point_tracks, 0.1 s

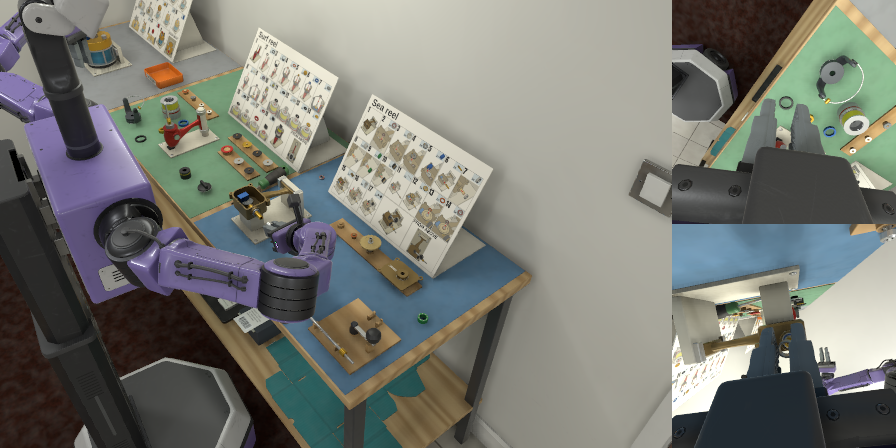R -157 12 1427, -56 -14 82, -78 41 -46, 14. L -745 -480 1707, 0 74 67, 44 -60 67, 17. Base. Camera 1043, 0 -74 -67
0: (295.9, 235.7, 1.329)
1: (277.1, 225.1, 1.435)
2: (265.5, 230.9, 1.419)
10: (69.2, 20.1, 1.626)
11: (86.4, 57.3, 1.719)
12: (77.1, 62.6, 1.694)
base: (0.000, 0.000, 0.000)

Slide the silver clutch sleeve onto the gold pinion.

0: (290.5, 233.6, 1.338)
1: (270.1, 223.0, 1.441)
2: (263.3, 226.3, 1.432)
base: (0.000, 0.000, -0.001)
